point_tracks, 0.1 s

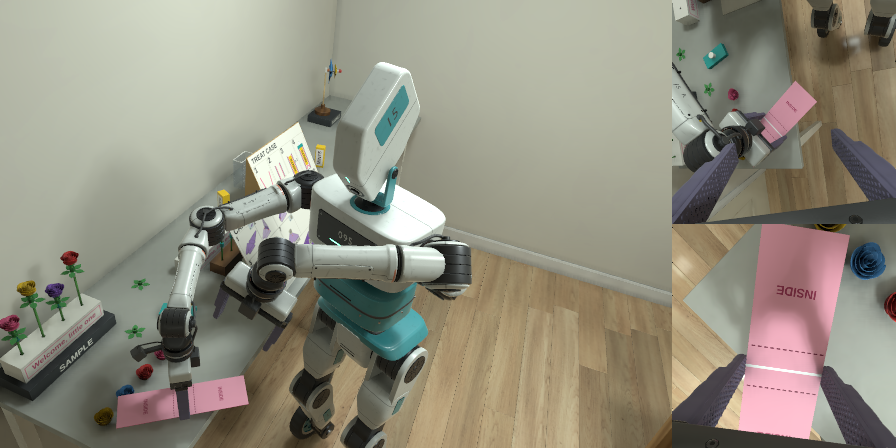R -374 425 1247, -10 82 57, -29 -57 77, 88. L -188 211 1038, -34 59 73, 84 54 -4, 110. Base. Camera 1175, 10 -81 -57
0: (178.9, 364.2, 1.179)
1: (183.7, 415.5, 1.205)
2: (181.3, 378.7, 1.289)
10: (256.2, 298.5, 0.950)
11: (269.2, 344.2, 1.035)
12: (216.2, 309.1, 1.041)
base: (0.000, 0.000, 0.000)

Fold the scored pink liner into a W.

0: (176.0, 342.9, 1.177)
1: (183.9, 393.5, 1.207)
2: (176.6, 359.9, 1.285)
10: (249.8, 311.5, 0.987)
11: (257.0, 340.4, 1.097)
12: (203.0, 313.1, 1.065)
